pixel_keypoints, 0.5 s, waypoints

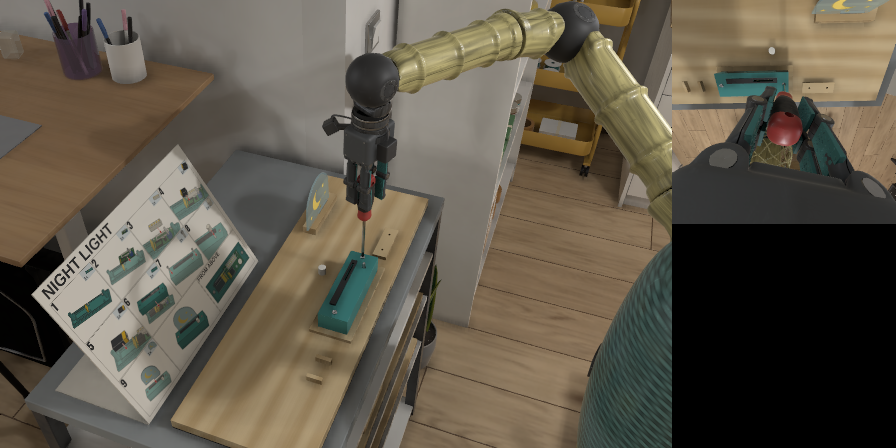R 55 -59 1268, -1 75 66, 62 -51 59, 31. Camera 1026, 0 -75 -66

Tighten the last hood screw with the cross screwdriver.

R532373502523453515534455489
